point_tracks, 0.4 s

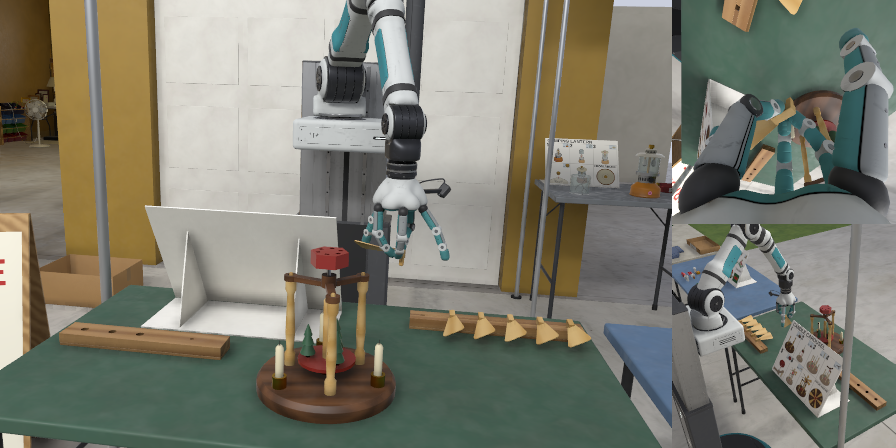R 124 52 1222, -2 97 25, -56 19 -81, 9, tips 0 -12 146, 90 -29 145, 7 10 146, -7 10 146, -91 -29 145. Base. Camera 529, 3 -97 -22
0: (399.5, 190.5, 1.192)
1: (399.9, 247.4, 1.234)
2: (393.1, 250.7, 1.211)
3: (0.000, -0.012, 0.146)
4: (0.090, -0.029, 0.145)
5: (0.007, 0.010, 0.146)
6: (-0.007, 0.010, 0.146)
7: (-0.091, -0.029, 0.145)
base: (0.000, 0.000, 0.000)

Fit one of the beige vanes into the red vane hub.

0: (388.2, 175.7, 1.145)
1: (390.0, 237.0, 1.176)
2: (380.3, 237.5, 1.170)
3: (0.000, 0.001, 0.138)
5: (0.001, -0.002, 0.138)
6: (-0.001, 0.000, 0.139)
7: (-0.090, -0.029, 0.145)
